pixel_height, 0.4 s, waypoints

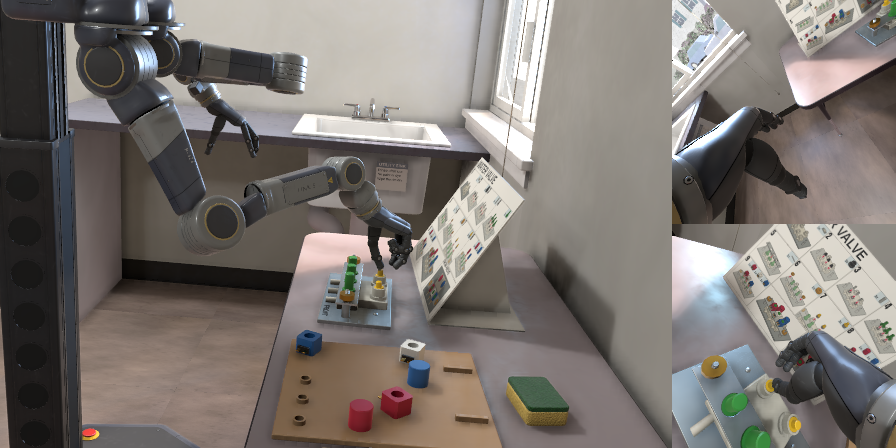R 145 478 1380, 7 100 3, 90 -8 42, 17, tips 16 31 124, 24 63 125, 6 63 126, -10 41 66, -21 39 59. L -251 351 1809, 0 100 0, -99 0 -10, 96, tips 15 12 123, 21 -106 124, 4 -106 125, -13 -107 122, -28 -104 102. Base. Camera 556, 2 28 96, 100 -8 0

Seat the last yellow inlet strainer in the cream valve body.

R391267085499500501527t499485501i500513501m500513500l500500500 L230151205 B500500500
